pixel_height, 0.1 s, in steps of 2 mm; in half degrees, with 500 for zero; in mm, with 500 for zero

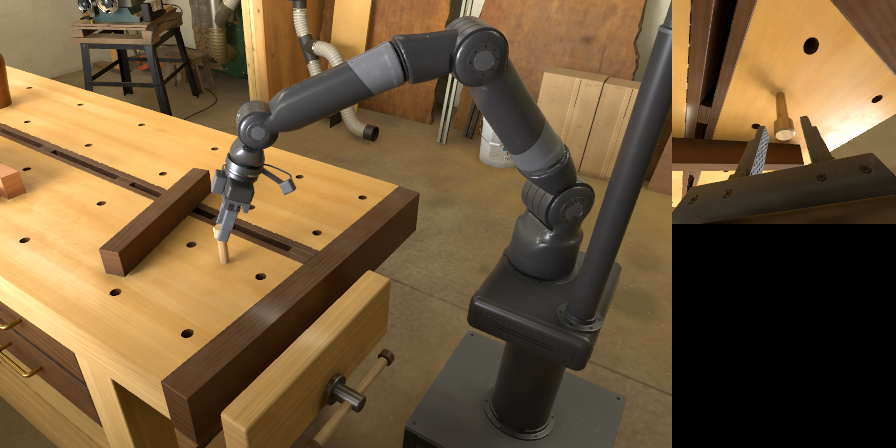R -220 569 860, -36 93 -7, 21 1 -98, 46. Camera 1585, 0 55 84, 100 0 0

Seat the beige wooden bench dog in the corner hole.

R222226508499500500462
